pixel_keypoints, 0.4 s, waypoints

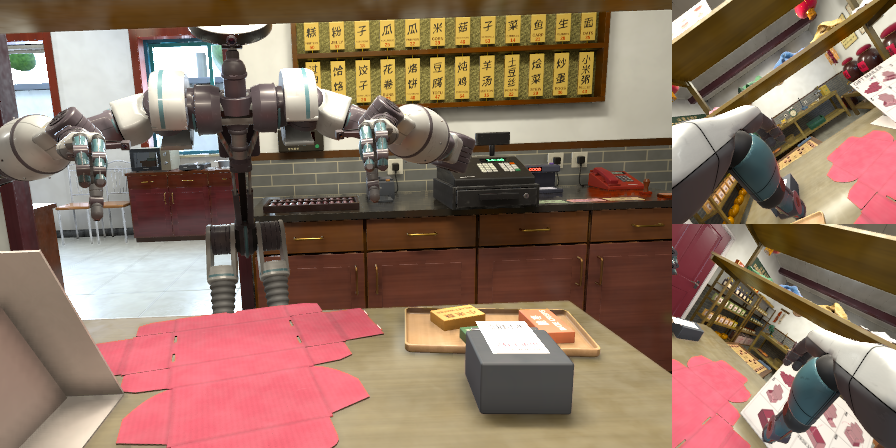R -438 -53 890, 29 89 -35, 37 -44 -82, 103, tips 22 -4 153, 30 119 155, 6 121 154. L 75 -88 950, 0 91 -41, 8 40 91, 103, tips 22 4 153, 30 -119 155, 6 -120 154. Base. Camera 386, -4 -98 -19

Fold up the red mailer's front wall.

R263436497272536498280511531t500517500i500483500m500482500 L529407451531506449524482473t500483500i500517500m500518500 B500500500
